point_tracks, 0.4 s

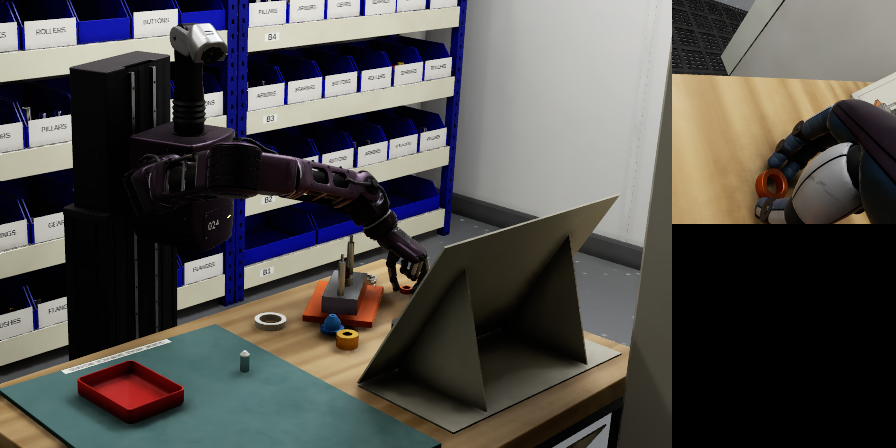R 130 114 2057, -4 95 31, 99 9 -14, 21, tips 12 21 105, 19 55 105, 5 54 106, -9 36 47, -18 35 43. Base. Camera 759, 4 -95 -31
0: (409.9, 223.1, 2.020)
1: (394.8, 284.0, 2.060)
2: (417.2, 286.2, 2.054)
3: (0.012, 0.021, 0.105)
4: (0.019, 0.055, 0.105)
5: (0.005, 0.054, 0.106)
6: (-0.009, 0.036, 0.047)
7: (-0.018, 0.035, 0.043)
base: (0.000, 0.000, 0.000)

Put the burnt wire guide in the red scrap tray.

0: (409.9, 223.1, 2.020)
1: (391.9, 283.8, 2.061)
2: (420.2, 286.5, 2.053)
3: (0.013, 0.017, 0.105)
4: (0.020, 0.062, 0.105)
5: (0.005, 0.062, 0.106)
6: (-0.009, 0.034, 0.053)
7: (-0.017, 0.033, 0.048)
